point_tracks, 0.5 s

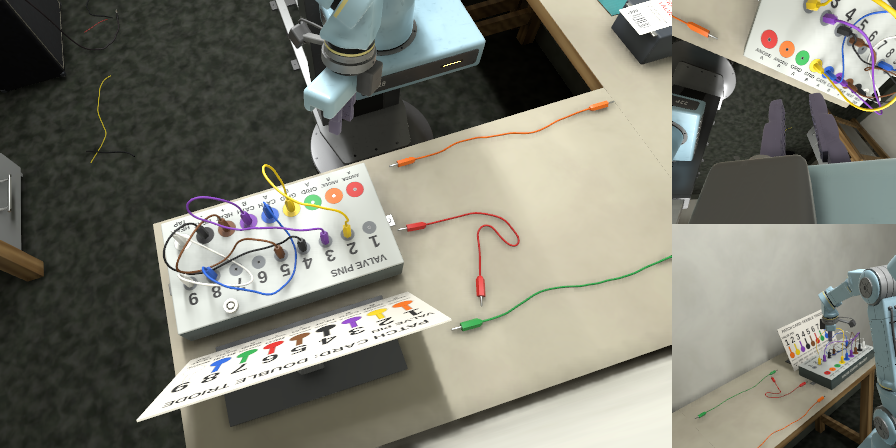R 14 -160 657, -3 57 82, -51 69 -50, 24. Camera 780, -7 -42 -91
0: (348.7, 37.7, 0.559)
1: (351.9, 104.4, 0.668)
2: (336.8, 121.5, 0.646)

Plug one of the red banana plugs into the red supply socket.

0: (479.5, 118.6, 0.629)
1: (418.2, 149.5, 0.727)
2: (419.4, 171.4, 0.705)
